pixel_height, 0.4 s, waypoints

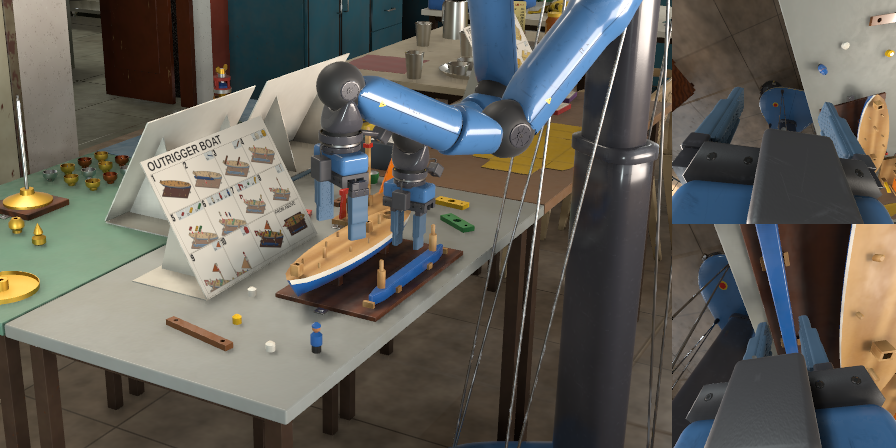R 145 805 2082, -1 100 -1, -86 0 51, 36. L 7 612 1665, 0 100 0, -49 0 87, 94. Base. Camera 901, 0 35 94, 100 0 0

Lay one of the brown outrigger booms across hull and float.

R399193188498500501500 L340221289 B500500500
